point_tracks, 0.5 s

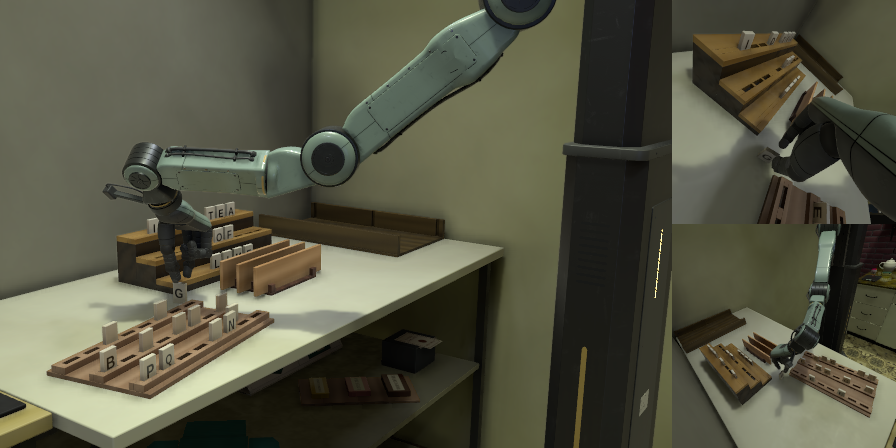R -314 97 1524, -2 98 20, 44 -17 88, 7, tips 19 38 149, 21 75 150, 7 52 90, -13 48 80. Base. Camera 477, 1 -98 -20
0: (179.6, 212.8, 1.500)
1: (176.8, 272.1, 1.512)
2: (185.0, 269.1, 1.536)
3: (0.019, 0.038, 0.149)
4: (0.021, 0.075, 0.150)
5: (0.007, 0.052, 0.090)
6: (-0.013, 0.048, 0.080)
base: (0.000, 0.000, 0.000)

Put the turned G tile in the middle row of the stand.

0: (175.6, 222.2, 1.504)
1: (176.0, 280.4, 1.525)
2: (182.3, 277.5, 1.543)
3: (0.019, 0.042, 0.149)
4: (0.021, 0.070, 0.150)
5: (0.008, 0.053, 0.089)
6: (-0.013, 0.048, 0.079)
